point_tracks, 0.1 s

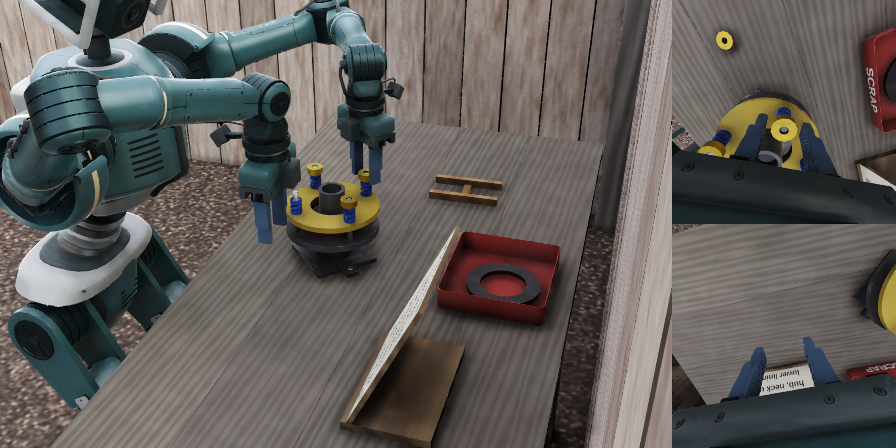R -96 3 1343, 3 86 51, 33 -49 81, 46. L 55 -94 1607, 3 86 51, 58 40 -71, 41. Base. Camera 898, -3 -86 -51
0: (266.4, 153.8, 1.282)
1: (262.9, 236.1, 1.316)
2: (279.8, 214.7, 1.370)
10: (364.5, 109.9, 1.546)
11: (375.4, 177.4, 1.585)
12: (355.0, 165.3, 1.628)
base: (0.000, 0.000, 0.000)

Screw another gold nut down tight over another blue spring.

0: (266.1, 153.7, 1.282)
1: (262.6, 236.0, 1.316)
2: (279.6, 214.6, 1.370)
10: (364.2, 110.0, 1.546)
11: (380.5, 174.3, 1.595)
12: (349.7, 168.4, 1.618)
